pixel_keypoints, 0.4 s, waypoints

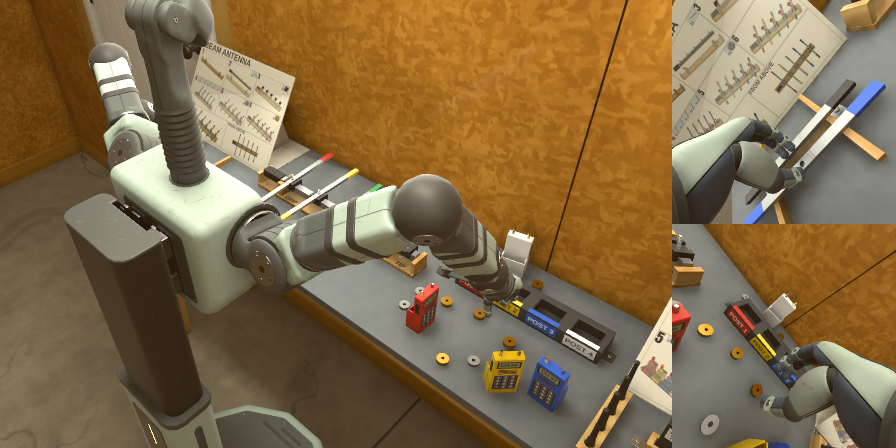R 316 163 1177, 2 76 65, 67 -50 56, 33, tips 13 17 104, 20 62 105, 5 62 105, -8 34 55. L -452 -210 1777, 1 77 64, -69 47 -55, 21, tips 12 -22 105, 20 -56 105, 6 -56 105, -8 -33 55. Base. Camera 1031, -2 -76 -65

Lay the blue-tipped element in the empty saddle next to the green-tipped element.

R666556500651631501662610498t500500500i500500500m500501500r500500500 L343351507345408507356399507t500500500i500500500m500500500r500500499 B500500500
